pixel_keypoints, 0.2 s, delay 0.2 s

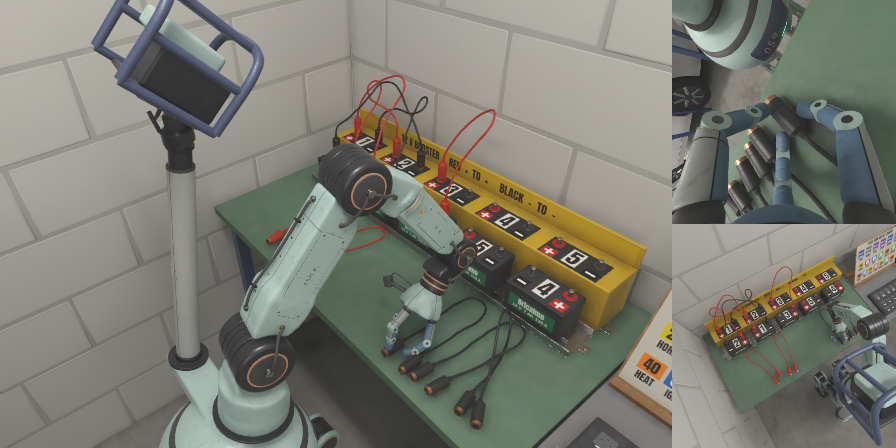R 138 271 1164, -48 86 17, 64 21 74, 36, tips 0 -26 147, 23 11 146, -23 12 146. Base. Camera 949, -5 -79 -61

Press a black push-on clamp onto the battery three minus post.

R586613502556679510563679495t500510498i490496497m509496498 B500500500
